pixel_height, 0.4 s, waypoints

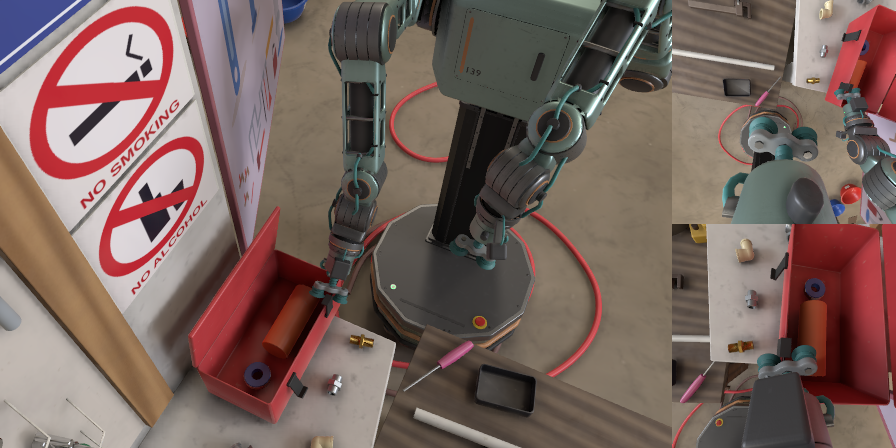R -20 1051 573, -29 75 -60, -96 -25 15, 40. L 222 822 529, -16 99 -5, -87 -12 47, 40. Camera 1164, 0 81 58, 100 0 0

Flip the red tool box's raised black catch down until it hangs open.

R327300115508481516500 L471254342
